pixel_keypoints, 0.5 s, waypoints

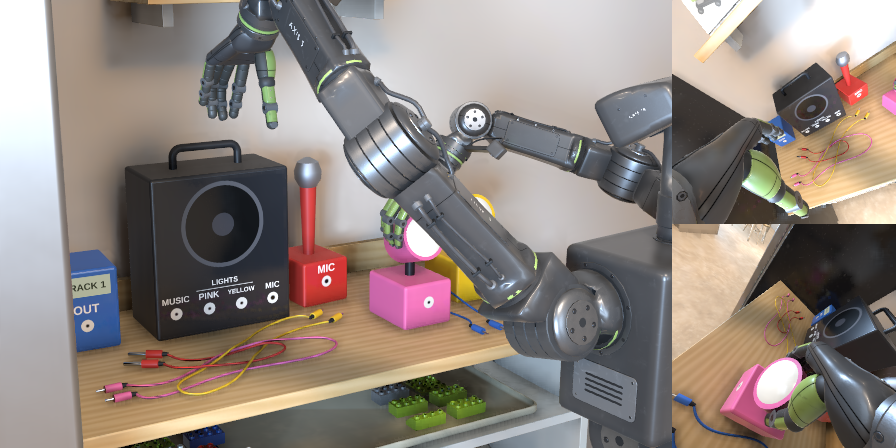R 145 23 1787, -4 95 31, -86 12 -49, 75, tips 13 3 124, 21 92 125, 4 93 126, -13 92 121, -28 88 110. L -121 -153 1439, 1 97 25, 57 20 -80, 96, tips 15 12 123, 21 -106 124, 4 -106 125, -13 -107 122, -28 -104 102. Base. Camera 627, 0 -97 -25

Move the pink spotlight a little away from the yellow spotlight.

R586422501605516502558527500t500498500i500502500m500503500r500502500l500502500 L411208500435344500394330500 B500500500
